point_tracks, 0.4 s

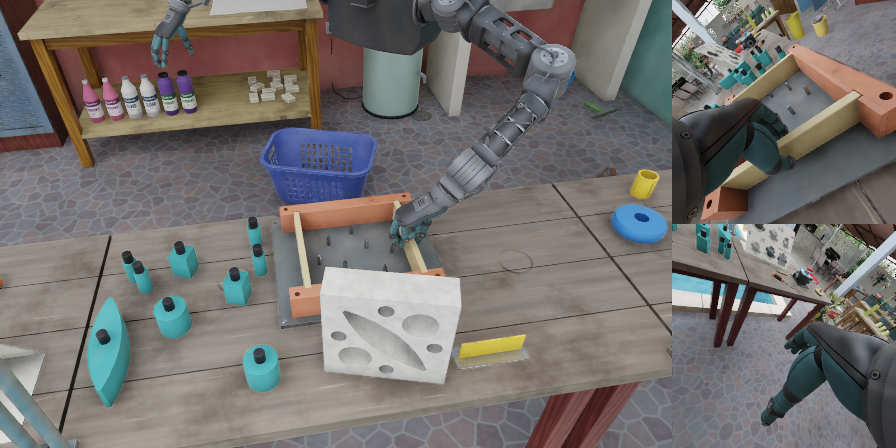R -506 -530 1610, 2 75 66, -60 54 -60, 96, tips 15 -12 123, 21 106 124, 4 106 125, -13 107 122. L 173 36 1191, 0 75 66, 99 -10 11, 24, tips 15 -28 124, 23 -66 125, 7 -66 125, -10 -41 61. Base. Camera 1721, -2 -75 -66
0: (167.1, 18.1, 1.531)
1: (190.0, 50.3, 1.645)
2: (161.5, 62.9, 1.576)
3: (0.015, -0.012, 0.123)
4: (0.021, 0.106, 0.124)
5: (0.004, 0.106, 0.125)
6: (-0.013, 0.107, 0.122)
10: (413.8, 198.2, 1.112)
11: (417.6, 237.2, 1.193)
12: (399.5, 239.1, 1.188)
13: (0.015, -0.028, 0.124)
14: (0.023, -0.066, 0.125)
15: (0.007, -0.066, 0.125)
16: (-0.010, -0.041, 0.061)
base: (0.000, 0.000, 0.000)

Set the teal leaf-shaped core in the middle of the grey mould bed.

10: (415.2, 180.9, 1.081)
11: (418.9, 222.2, 1.163)
12: (400.5, 224.1, 1.158)
16: (-0.010, -0.040, 0.066)
